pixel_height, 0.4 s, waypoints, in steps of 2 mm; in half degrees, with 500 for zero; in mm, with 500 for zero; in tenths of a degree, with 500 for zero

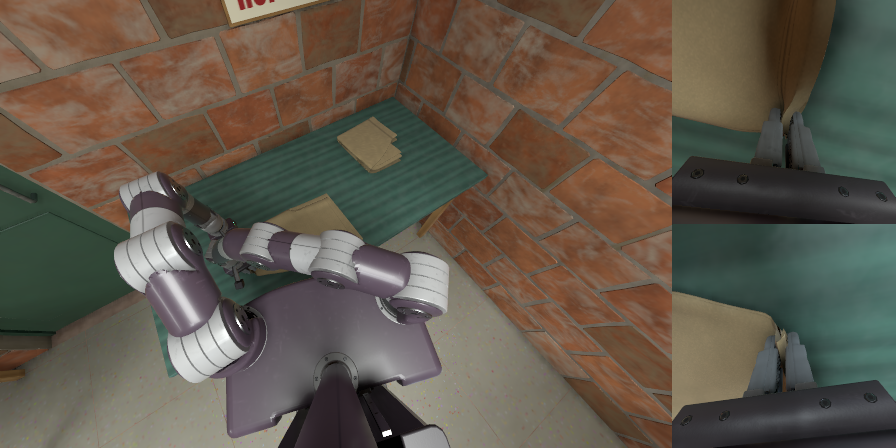R -329 854 251, 7 100 7, -84 10 -53, 11. L -410 854 372, 8 99 7, -84 11 -53, 11. Base. Camera 1653, 0 89 46, 100 0 0

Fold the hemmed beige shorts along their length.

R250267402499500500498 L236238402499500501497 B500500500
